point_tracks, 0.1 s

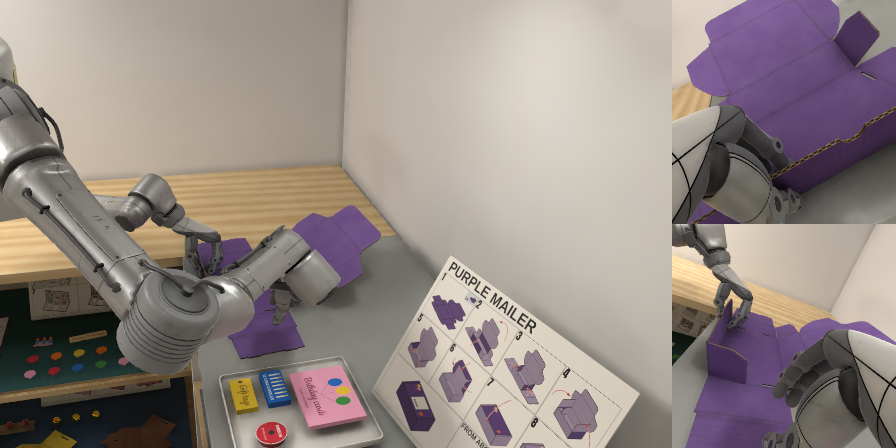R -118 172 1320, -31 73 61, 0 -64 77, 34, tips 15 26 134, 25 76 135, 6 76 135, -11 76 131. L -316 118 1595, 3 97 26, -94 12 -31, 0, tips 17 -41 133, 27 -53 133, 6 -55 132, -12 -55 130. Base. Camera 817, 3 -90 -43
0: (292.5, 267.0, 1.247)
1: (275.6, 318.3, 1.299)
2: (277.3, 298.6, 1.341)
3: (0.015, 0.026, 0.134)
4: (0.025, 0.076, 0.135)
5: (0.006, 0.076, 0.135)
6: (-0.011, 0.076, 0.131)
10: (200.8, 224.1, 1.564)
11: (201.0, 272.2, 1.592)
12: (209.2, 271.1, 1.598)
13: (0.017, -0.041, 0.133)
14: (0.027, -0.053, 0.133)
15: (0.006, -0.055, 0.132)
16: (-0.012, -0.055, 0.130)
base: (0.000, 0.000, 0.000)

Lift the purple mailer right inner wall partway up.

0: (289.5, 274.9, 1.238)
1: (275.2, 325.9, 1.296)
2: (277.2, 298.4, 1.345)
3: (0.014, 0.018, 0.134)
4: (0.025, 0.084, 0.135)
5: (0.006, 0.083, 0.135)
6: (-0.011, 0.084, 0.131)
10: (200.3, 223.5, 1.576)
11: (200.8, 272.5, 1.594)
12: (209.1, 271.4, 1.600)
13: (0.021, -0.076, 0.116)
14: (0.021, -0.038, 0.125)
15: (0.006, -0.049, 0.130)
16: (-0.011, -0.054, 0.129)
